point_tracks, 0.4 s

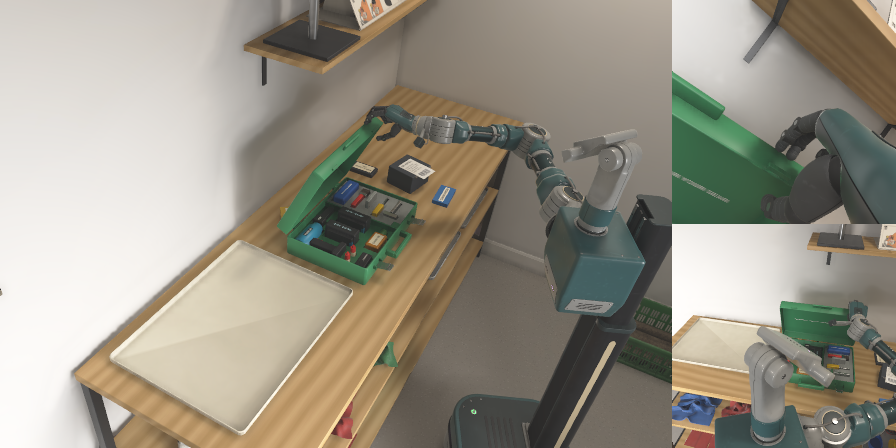R 121 -301 1914, -68 29 67, -55 -81 -22, 47, tips 15 14 124, 24 77 125, 6 75 125, -10 40 66, -21 39 59. Base. Camera 1284, 7 -78 -62
0: (402.0, 112.1, 1.833)
1: (378.8, 136.6, 1.921)
2: (367.4, 118.7, 1.906)
3: (0.015, 0.014, 0.124)
4: (0.024, 0.077, 0.125)
5: (0.006, 0.075, 0.125)
6: (-0.010, 0.040, 0.066)
7: (-0.021, 0.039, 0.059)
base: (0.000, 0.000, 0.000)

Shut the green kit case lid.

0: (402.4, 112.3, 1.831)
1: (379.7, 137.4, 1.919)
2: (367.6, 118.6, 1.904)
4: (0.024, 0.079, 0.125)
5: (0.007, 0.079, 0.125)
7: (-0.022, 0.039, 0.060)
